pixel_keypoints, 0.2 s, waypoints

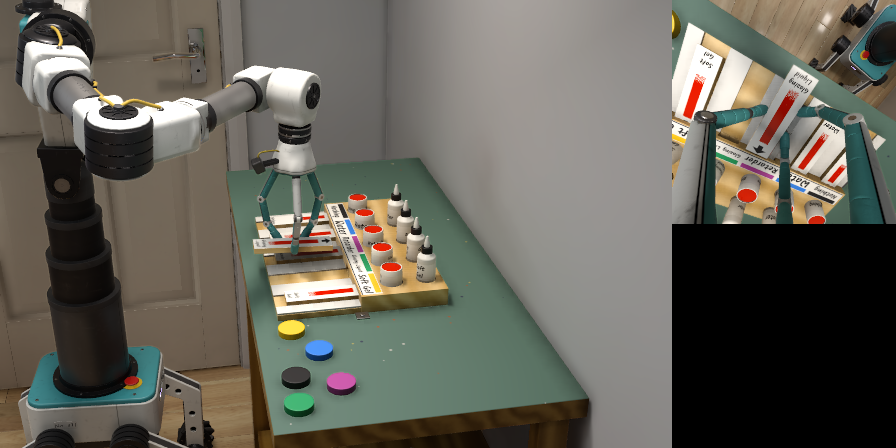R -83 31 1759, -4 90 42, -17 -43 89, 44, tips 0 -33 199, 22 14 199, -22 14 198. Base. Camera 842, -1 -90 -43

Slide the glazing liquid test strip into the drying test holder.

R471472479471569483467551476t500514497i496488498m503490498 B500500500
